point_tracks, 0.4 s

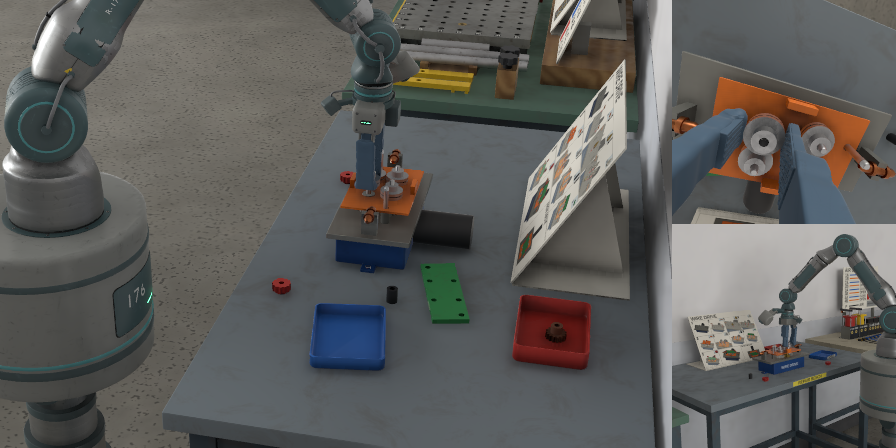R 60 -89 1929, -1 85 53, 21 -52 83, 37. Base. Camera 941, 2 -89 -46
0: (371.7, 108.4, 1.865)
1: (366.8, 179.3, 1.905)
2: (373.0, 163.4, 1.953)
base: (0.000, 0.000, 0.000)

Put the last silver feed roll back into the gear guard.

0: (370.9, 114.4, 1.871)
1: (366.5, 183.7, 1.914)
2: (371.7, 170.2, 1.954)
